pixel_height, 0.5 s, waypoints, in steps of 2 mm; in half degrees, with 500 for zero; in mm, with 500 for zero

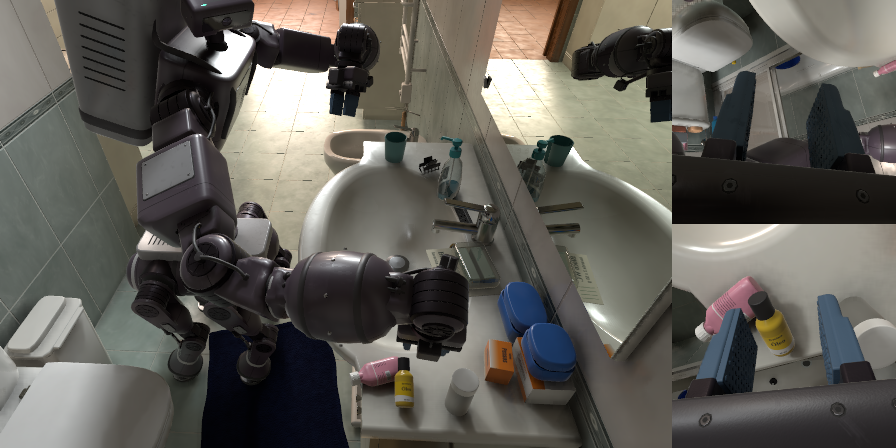R 143 599 402, 7 95 31, 98 -1 -20, 45. L 15 497 1020, -15 85 -50, 69 -27 -67, 39. Camera 1557, 0 65 76, 100 1 0

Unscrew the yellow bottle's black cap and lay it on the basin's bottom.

R418370471487477521500 L348125527498539481500
